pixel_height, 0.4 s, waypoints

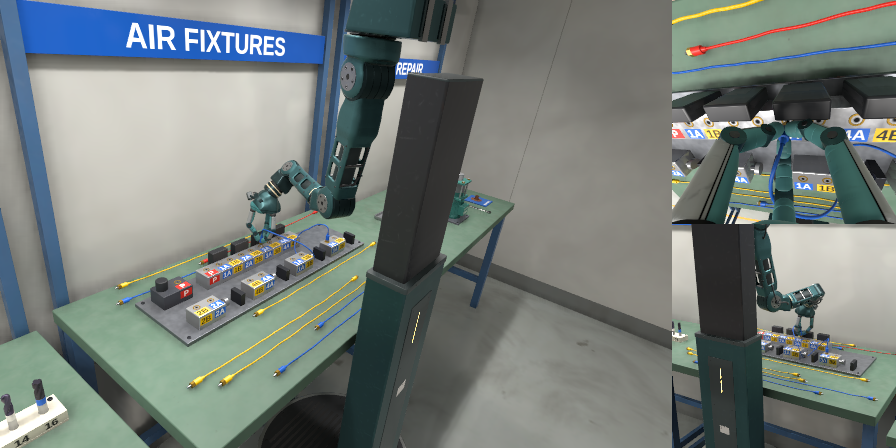R -176 642 1246, -7 98 -16, 95 12 28, 6, tips 0 -9 150, 9 5 150, -12 7 152. Base. Camera 730, 5 41 91, 99 -12 0

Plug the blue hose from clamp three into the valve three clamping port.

R260238082500500500526t500527480i467481469m537479467 B500500500
